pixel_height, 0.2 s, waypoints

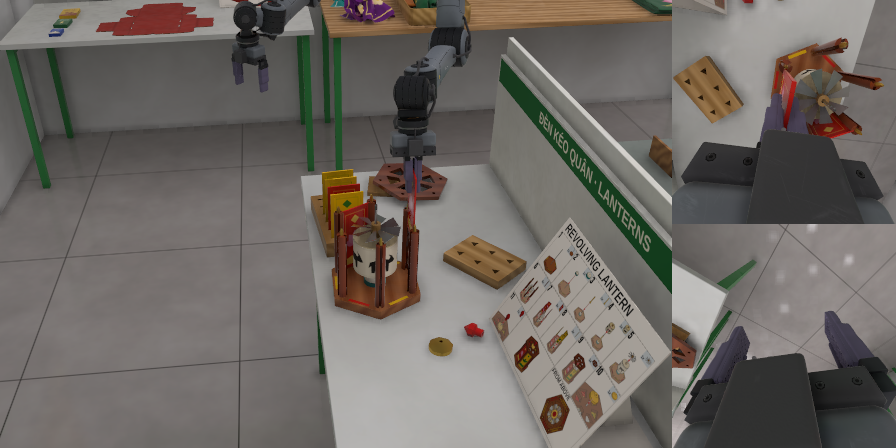R -272 812 2082, 0 100 0, -78 0 63, 94. L 158 795 1402, 2 96 -26, -100 0 -6, 8. Base. Camera 1080, -1 54 84, 100 2 0

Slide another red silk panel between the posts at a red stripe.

R250083268 L411200247500500500498
